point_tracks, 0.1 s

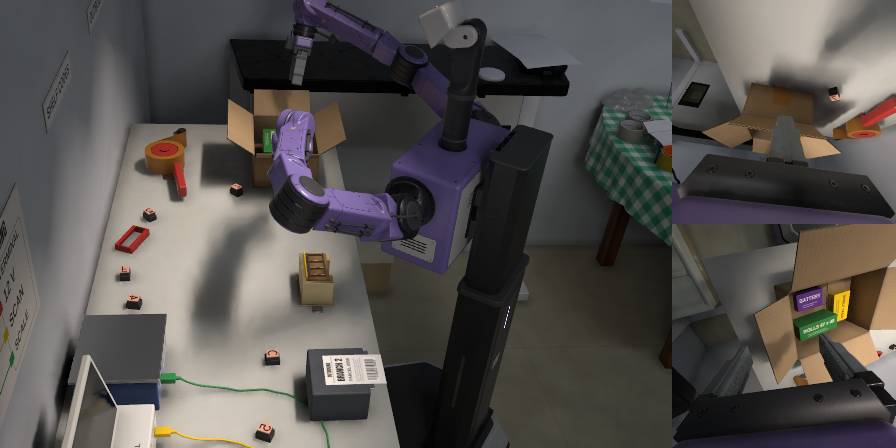R -118 -425 2238, -20 95 26, 13 29 -95, 93. L -118 -161 1921, -13 26 96, -99 1 -14, 0. Base. Camera 1971, 7 -82 -57
0: (302.3, 36.2, 2.207)
1: (293.0, 75.6, 2.292)
2: (296.2, 79.7, 2.185)
10: (291.6, 141.5, 1.807)
11: (284.0, 158.9, 1.920)
12: (292.0, 158.9, 1.923)
base: (0.000, 0.000, 0.000)

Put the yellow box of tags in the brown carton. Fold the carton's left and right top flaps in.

0: (302.3, 46.2, 2.214)
1: (293.1, 85.0, 2.299)
2: (296.0, 89.6, 2.192)
10: (288.5, 148.5, 1.847)
11: (281.3, 165.2, 1.960)
12: (289.2, 165.2, 1.963)
